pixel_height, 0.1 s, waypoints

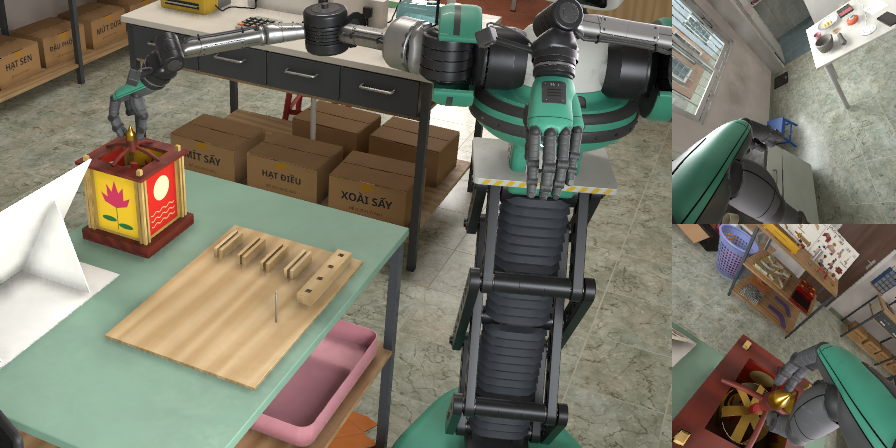R -418 807 1768, 0 100 -1, -90 0 43, 30, tips 15 24 124, 24 69 125, 6 69 126, -10 41 60, -22 40 55. L 308 573 1163, 0 100 0, 11 0 99, 96, tips 15 12 123, 21 -106 124, 4 -106 125, -13 -107 122, -28 -104 102. Base. Camera 1056, 2 50 87, 100 -3 0

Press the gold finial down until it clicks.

R130129254500500500501t500500500m500500500r500500502l500500501 L532171483500500500500 B500500500
